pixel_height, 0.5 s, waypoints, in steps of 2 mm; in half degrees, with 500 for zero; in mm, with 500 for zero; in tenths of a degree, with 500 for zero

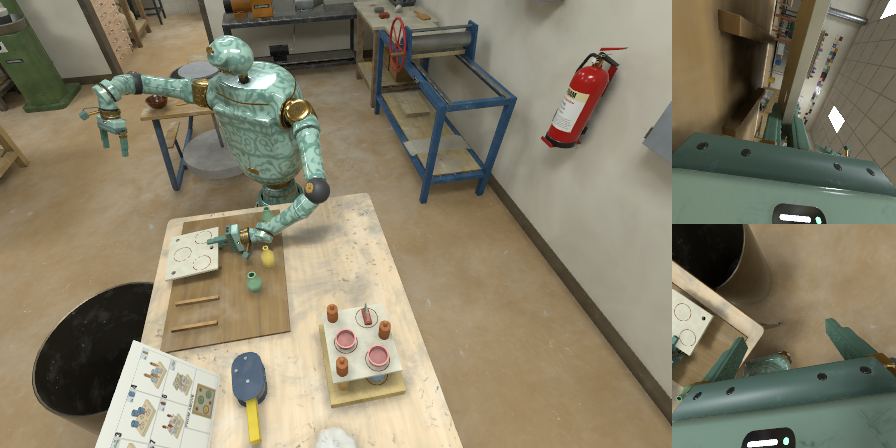R -877 750 1161, -17 94 -29, -85 1 52, 110. L -510 1012 896, -98 8 -17, -7 -100 -3, 9. Base. Camera 1828, -2 72 70, 100 3 0

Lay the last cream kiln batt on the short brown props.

R115148539 L196205504497500511491 B500500500
